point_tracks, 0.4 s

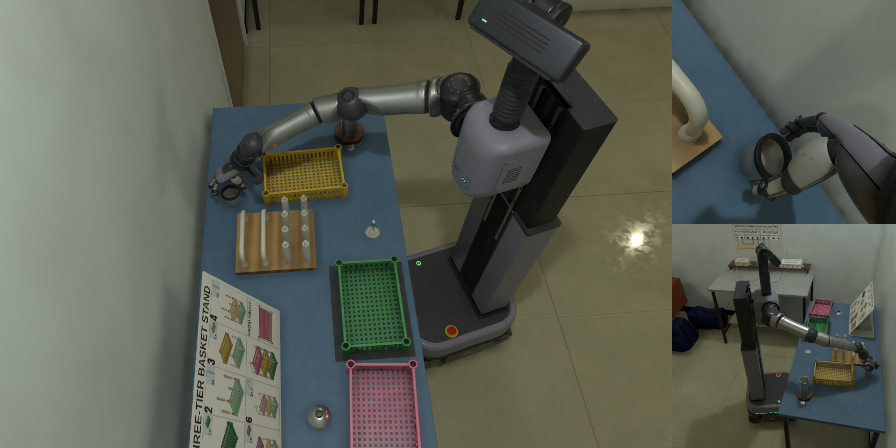R -321 -99 1577, 1 54 84, -99 15 -9, 68, tips 13 -2 104, 20 79 105, 5 79 105, -8 34 55. Base. Camera 1336, -1 -54 -84
0: (221.2, 165.4, 1.476)
1: (243.4, 188.3, 1.581)
2: (214.1, 192.4, 1.573)
3: (0.013, -0.002, 0.104)
4: (0.020, 0.079, 0.105)
5: (0.005, 0.079, 0.105)
6: (-0.008, 0.034, 0.055)
base: (0.000, 0.000, 0.000)

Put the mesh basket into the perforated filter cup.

0: (221.3, 165.6, 1.477)
1: (240.3, 188.9, 1.581)
2: (217.2, 192.1, 1.575)
3: (0.013, 0.010, 0.104)
4: (0.020, 0.066, 0.105)
5: (0.005, 0.067, 0.105)
